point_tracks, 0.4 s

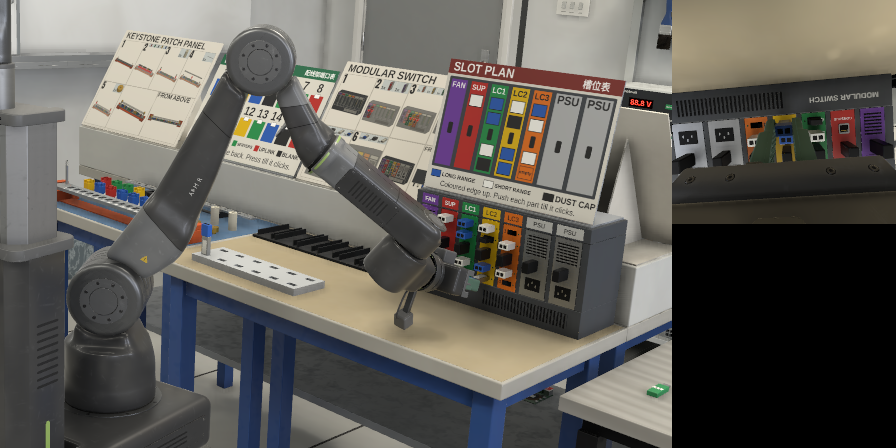R 228 103 1783, 61 18 77, -74 -21 64, 18. Base. Camera 574, 7 -97 -24
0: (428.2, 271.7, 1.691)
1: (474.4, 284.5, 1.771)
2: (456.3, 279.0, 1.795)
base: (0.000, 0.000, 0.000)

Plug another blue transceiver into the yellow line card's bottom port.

0: (431.7, 270.7, 1.698)
1: (473.3, 282.2, 1.784)
2: (463.7, 279.3, 1.797)
